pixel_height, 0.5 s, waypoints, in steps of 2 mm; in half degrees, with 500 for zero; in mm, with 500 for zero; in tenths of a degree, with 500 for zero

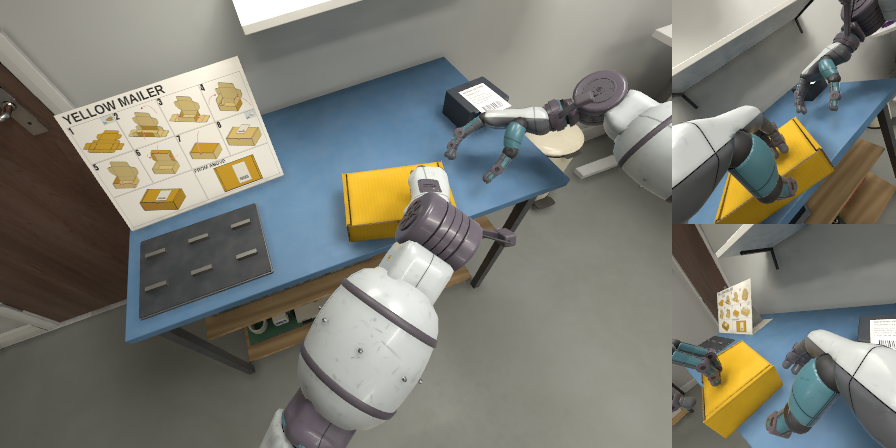R 241 577 519, -60 65 -47, -62 -1 78, 83, tips 22 8 153, 30 112 155, 6 111 155. L 114 558 385, 1 97 24, -4 24 -97, 43, tips 21 -26 153, 30 -89 154, 6 -90 154. Base. Camera 1426, -10 83 55, 99 12 0

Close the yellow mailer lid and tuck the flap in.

R499140446518511496462t500519500i500479500m500479500 L432210429539496499501t500500500i500500500m500500500 B500500500
